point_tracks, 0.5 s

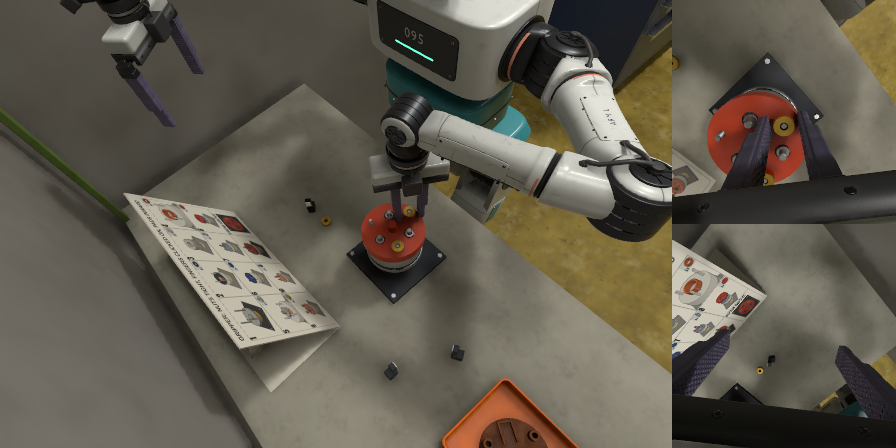R -293 -250 786, 17 49 86, 23 -86 45, 128. L 146 -25 824, 16 49 86, 98 -17 -9, 33. Base. Camera 866, -16 -49 -86
0: (146.3, 36.9, 0.684)
1: (165.3, 121.2, 0.753)
2: (196.3, 65.1, 0.819)
10: (407.4, 174.9, 0.721)
11: (421.7, 208.1, 0.821)
12: (395.1, 212.6, 0.826)
base: (0.000, 0.000, 0.000)

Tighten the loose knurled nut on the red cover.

10: (407.4, 174.7, 0.721)
11: (412.2, 199.3, 0.835)
12: (404.5, 221.3, 0.813)
